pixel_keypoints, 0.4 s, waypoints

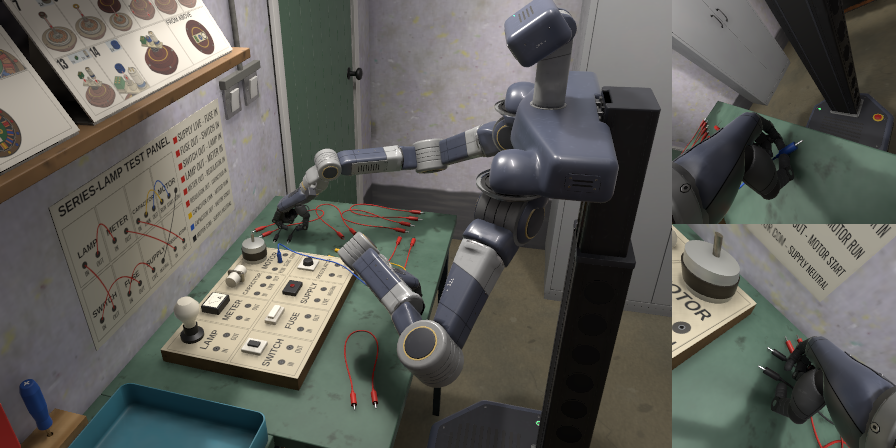R -126 20 1690, 5 87 49, -98 -5 19, 10, tips 18 29 107, 17 65 108, 6 44 74, -10 40 66, -21 39 59. L 158 208 1362, 4 86 51, -82 32 -47, 0, tips 18 -37 105, 19 -57 107, 7 -45 63, -10 -43 56, -22 -42 51. Base. Camera 874, -5 -87 -50

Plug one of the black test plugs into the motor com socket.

R452454500461509500451508500t500500501i500499500m500500500r500500500l500500500 L567576505562640505569635505t502488493i503512493m500500500r500500500l501501501 B500500500
